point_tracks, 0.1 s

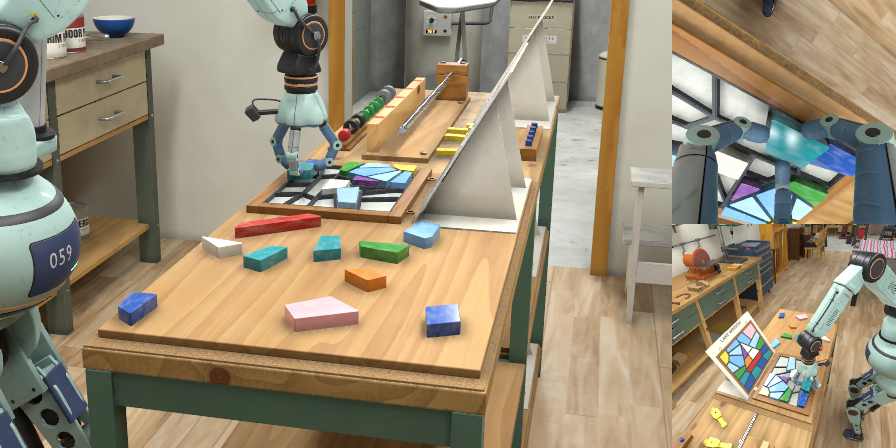R -62 -95 1899, 0 95 31, 23 -30 93, 41, tips 0 -26 132, 27 13 132, -26 13 132. Base. Camera 519, 0 -95 -30
0: (300.2, 106.0, 1.862)
1: (296.4, 175.2, 1.871)
2: (305.0, 166.7, 1.927)
3: (0.000, -0.026, 0.132)
4: (0.027, 0.013, 0.132)
5: (-0.026, 0.013, 0.132)
base: (0.000, 0.000, 0.000)

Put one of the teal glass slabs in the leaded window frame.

0: (300.3, 108.5, 1.863)
1: (297.5, 176.5, 1.879)
2: (304.1, 170.0, 1.922)
3: (0.000, -0.022, 0.130)
4: (0.009, 0.008, 0.122)
5: (-0.008, 0.010, 0.123)
